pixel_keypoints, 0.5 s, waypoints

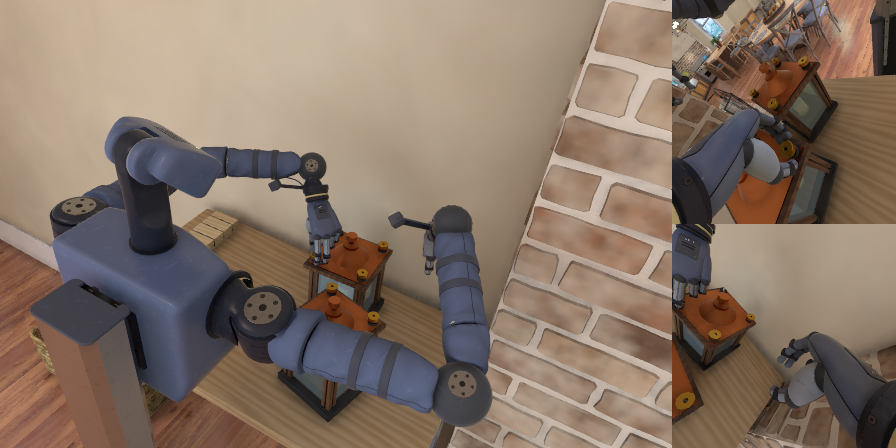R 205 81 1223, -6 76 65, 19 -63 75, 37, tips 15 21 125, 23 72 125, 6 73 125, -10 40 66, -21 39 59. L -48 77 1415, -5 82 57, -35 -55 76, 33, tips 16 -23 124, 25 -71 125, 7 -71 125, -10 -42 57, -22 -41 52. Base. Camera 1994, 7 -79 -61

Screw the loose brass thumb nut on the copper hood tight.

R601491499591566499592540499t500500500i500500500m500500500r500500500l500500500 L480487496469540490491548507t500501500i500500500m499500500r500501508l501502508 B500500500
